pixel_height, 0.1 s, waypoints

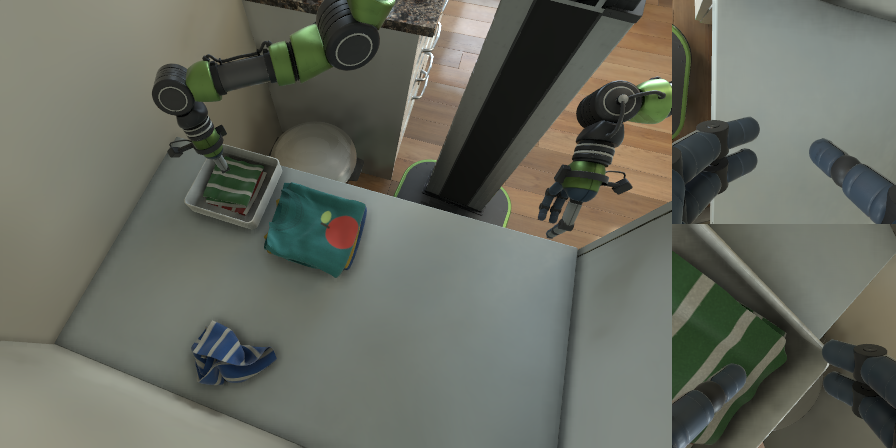R -341 752 501, -19 94 30, -50 -35 79, 49, tips 0 -34 146, 12 33 146, -12 33 147. L 412 704 275, -12 91 -41, -26 -42 -87, 33, tips 0 25 146, 12 -24 147, -12 -25 147. Base. Camera 831, -5 93 37, 100 5 0

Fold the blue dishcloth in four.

R208145123484503497501t500500500i500500500m500500500 L550222127500500500500t500500500i500501500m500500500 B500500500
